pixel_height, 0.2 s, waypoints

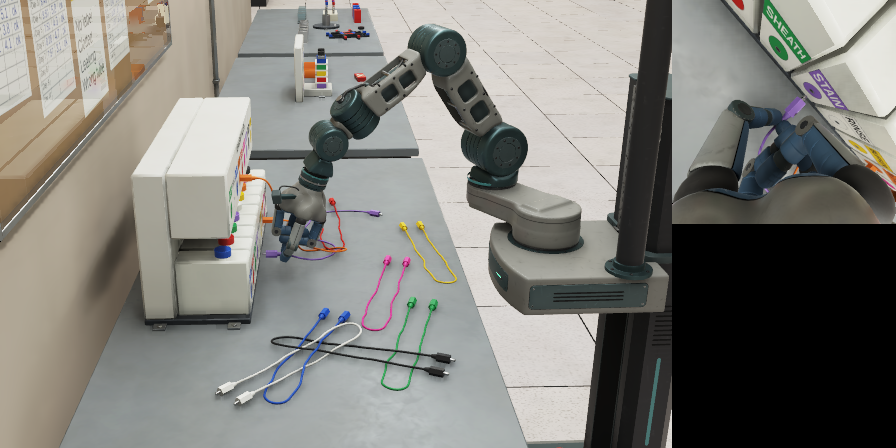R -113 744 1718, -36 93 -3, -7 0 100, 0, tips 0 -17 155, -23 0 94, 0 -2 148, 14 0 121. Base. Camera 789, 0 37 93, 100 1 0

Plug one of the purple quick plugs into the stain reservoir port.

R280250048500501504500t500509495i499500504m500498499r506500489 B500500500
